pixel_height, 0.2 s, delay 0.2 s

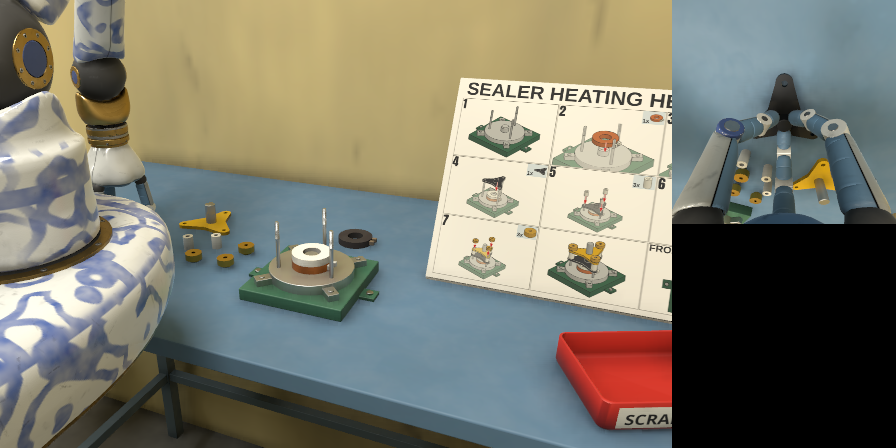R -347 381 861, 0 100 -1, 37 1 93, 15, tips 0 -15 147, 13 7 148, -14 8 147. Base. Camera 404, 0 39 92, 100 0 0

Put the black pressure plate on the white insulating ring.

R121227031500500500485t500508497i491495494m510494495 B500500500
